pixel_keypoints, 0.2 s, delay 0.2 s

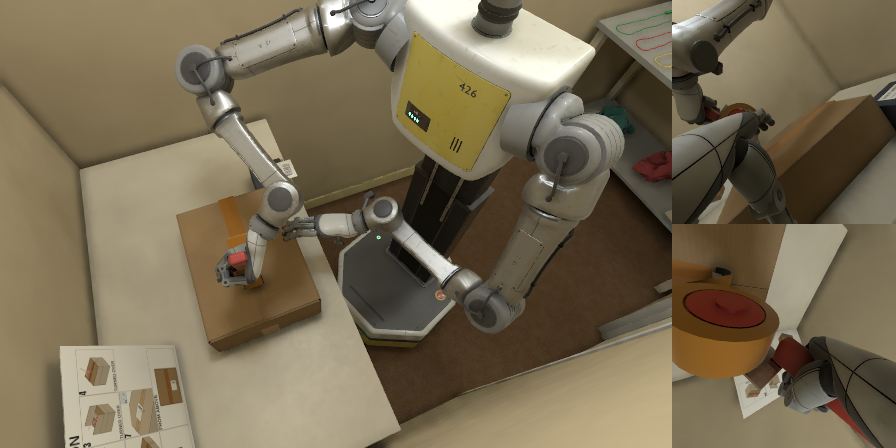R -271 110 829, -95 31 2, 30 94 16, 0, tips 23 67 113, 22 44 80, 6 38 77, -10 33 73. L -69 41 1087, -52 48 71, 85 16 51, 104, tips 6 39 115, 25 -142 112, 6 -143 112, -12 -143 108. Base. Camera 1886, 2 -49 -87

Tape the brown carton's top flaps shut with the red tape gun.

R441605467385622462388634464t505521481i501502478m499508479r498512478 L496489500492524498457516502t500501500i500499500r500500501 B500500500
